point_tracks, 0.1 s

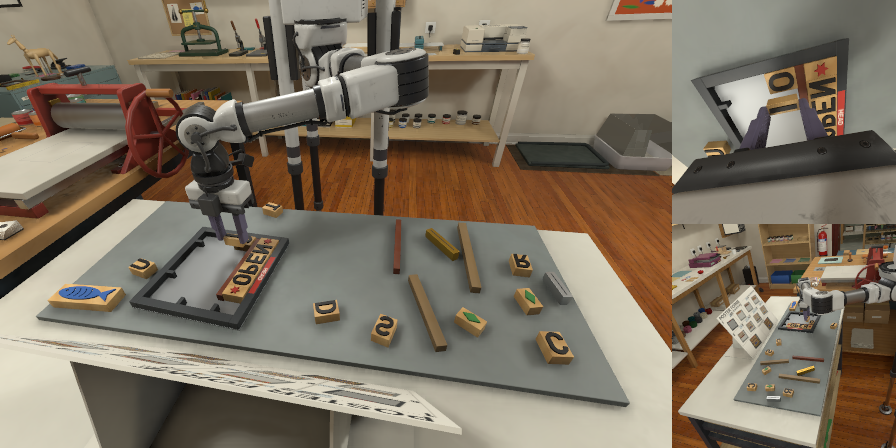R -216 23 658, 4 81 59, 97 12 -23, 41. Base. Camera 469, -4 -81 -59
0: (216.0, 183.0, 0.587)
1: (218.1, 232.2, 0.665)
2: (244.3, 235.9, 0.651)
base: (0.000, 0.000, 0.000)

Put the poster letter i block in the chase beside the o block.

0: (218.0, 186.8, 0.593)
1: (221.6, 235.5, 0.669)
2: (244.2, 238.7, 0.657)
